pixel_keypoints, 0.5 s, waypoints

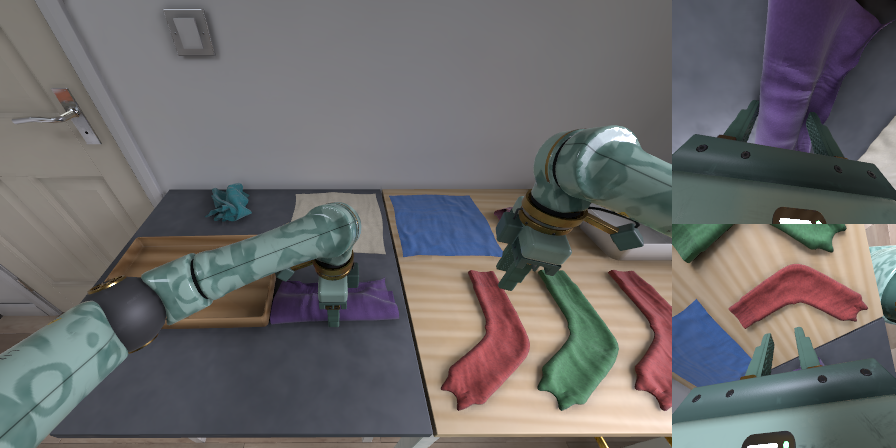R 286 83 454, 0 74 68, -33 64 -69, 30. L -4 162 548, 1 74 67, 0 -67 74, 66. Base. Head 0 42. Camera 501, 0 -74 -67

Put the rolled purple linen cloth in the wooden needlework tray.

R704492501667558496670588504 L496557512497590503497641514 B500500500
